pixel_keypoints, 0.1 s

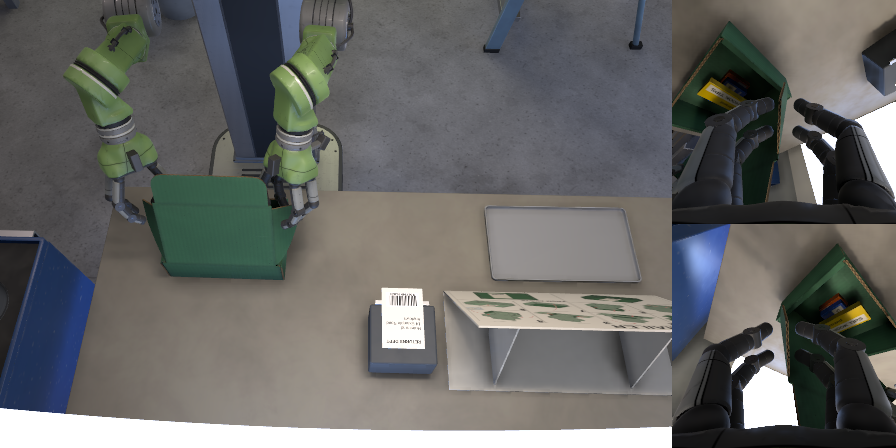R -344 -29 1035, 11 79 61, 79 -44 43, 24, tips 18 -20 146, 18 21 146, -18 21 146, -18 -21 146. L -92 -20 1031, -14 77 62, 73 50 -46, 21, tips 18 18 146, 18 -19 147, -18 -21 146, -18 19 147. Base. Camera 1898, 0 -45 -89

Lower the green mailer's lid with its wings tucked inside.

R290390500303481501321468499t500504500i500496500m500496500r500504500 L455399500455488502443476498t500495500i500505500m500504500r500495500 B500500500
